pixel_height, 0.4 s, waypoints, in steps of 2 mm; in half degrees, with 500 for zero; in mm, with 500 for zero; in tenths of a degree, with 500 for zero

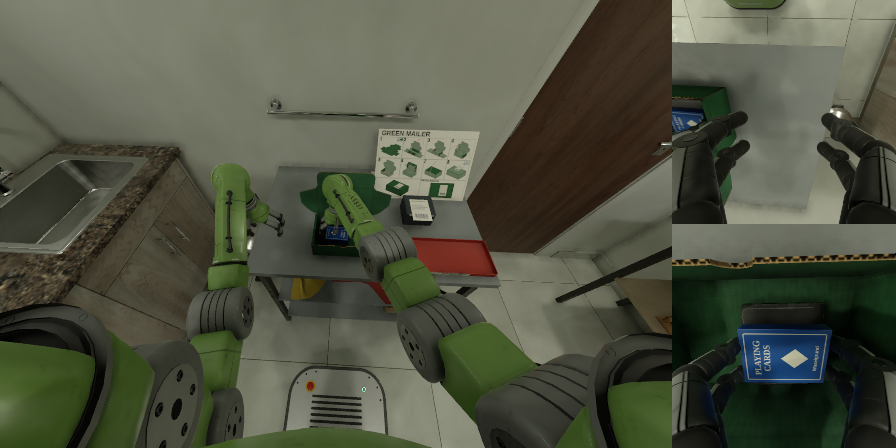R 6 733 523, 0 100 3, -100 0 5, 86, tips 18 -50 147, 18 52 147, -18 51 147, -18 -51 147. L -237 614 453, 8 99 14, -100 7 5, 80, tips 19 48 147, 18 -48 147, -18 -48 146, -18 48 147. Base. Camera 1570, 0 79 61, 100 0 0

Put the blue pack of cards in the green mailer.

R337232419500500500482t500504500i500493500m500494500r500507500 L265228478500500500499t500500500i500501500m500500500r500500500 B500500500
